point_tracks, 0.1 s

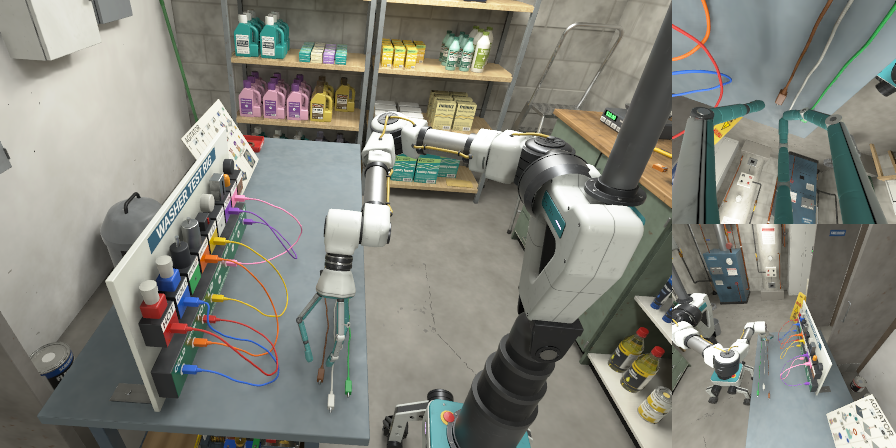R -16 297 849, -10 99 6, 98 11 -15, 21, tips 0 -40 199, 5 2 198, -6 2 199. Base. Camera 783, 6 -82 -57
0: (333.2, 305.4, 0.842)
1: (318.3, 357.8, 0.853)
2: (336.9, 360.9, 0.846)
3: (0.000, -0.040, 0.199)
4: (0.005, 0.002, 0.198)
5: (-0.006, 0.002, 0.199)
base: (0.000, 0.000, 0.000)

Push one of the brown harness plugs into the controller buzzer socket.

0: (332.9, 306.6, 0.844)
1: (319.0, 358.9, 0.854)
2: (335.7, 361.7, 0.849)
3: (0.000, -0.038, 0.199)
4: (0.003, 0.001, 0.198)
5: (-0.003, 0.002, 0.199)
